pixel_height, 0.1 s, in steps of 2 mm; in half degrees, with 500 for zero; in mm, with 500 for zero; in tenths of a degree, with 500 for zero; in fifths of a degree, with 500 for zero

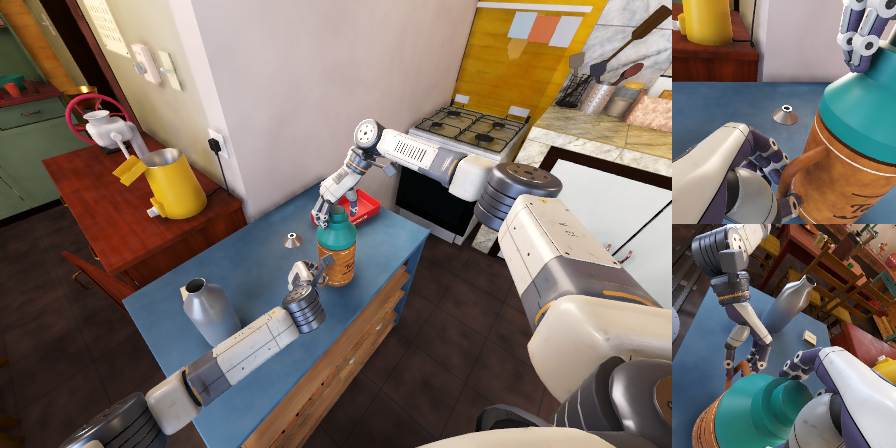R 5 469 529, 1 100 0, -88 1 -47, 75, tips 15 2 124, 24 92 125, 7 92 125, -10 41 61, -22 40 56. L -45 607 450, 46 71 53, 75 0 -66, 17, tips 15 -31 124, 21 -63 125, 4 -63 125, -12 -64 122, -28 -66 109. Base. Head -21 43. Camera 1469, 0 68 73, 100 0 0

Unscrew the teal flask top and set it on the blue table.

R336217501501555501498t500501500i500500500m500500500r500498502l501499503 L319272431500500500499t500500500i500500500m500500500r500500500l500499500 B500500500 E500500
